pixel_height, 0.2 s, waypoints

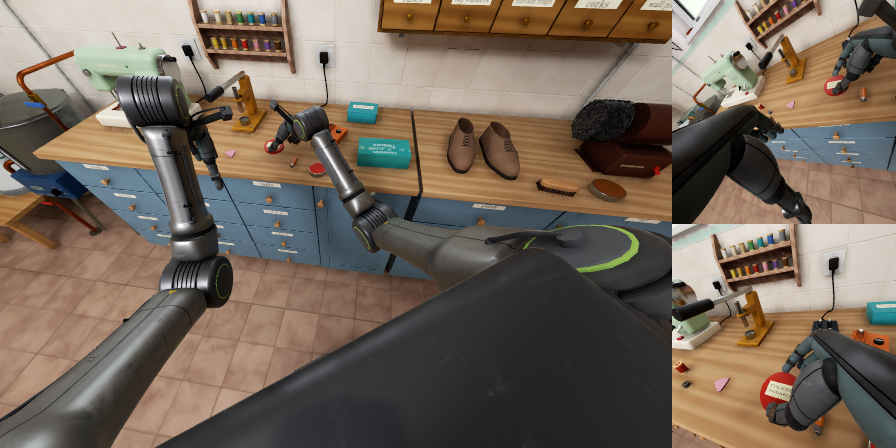R -212 460 723, -69 71 11, 14 -1 99, 36, tips 18 19 148, 18 91 149, 7 53 76, -12 51 69, -26 49 62. L -320 389 488, 0 100 0, 43 0 -90, 114, tips 18 13 147, 25 -124 148, 5 -124 149, -15 -125 145, -33 -123 122. Camera 544, 0 79 61, 100 0 0

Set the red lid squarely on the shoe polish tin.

R291145083499505500486t500507500i500494499m500499501r500500500l501499500 L214167155500500500500
